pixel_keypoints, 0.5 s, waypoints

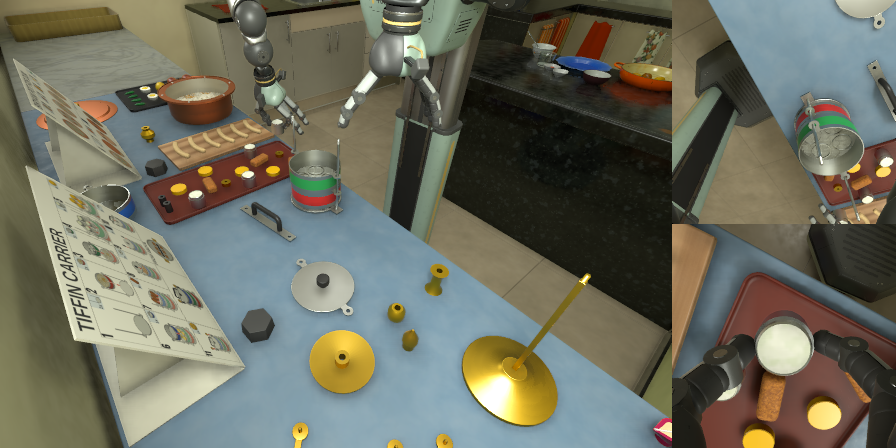R -188 -321 1089, 6 56 82, 94 24 -24, 36, tips 0 -28 145, 23 91 138, 0 26 147, -23 92 137. L 98 -191 630, -2 74 67, -98 11 -14, 126, tips 0 85 139, 23 -84 140, 0 -84 140, -23 -84 140. Base. Camera 1456, 2 -75 -67

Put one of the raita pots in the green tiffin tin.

R442260379443318389455320395t500504499i500500500m500494499r500499501 L562239499t500500499i500499500m500500500r500500500 B500500500
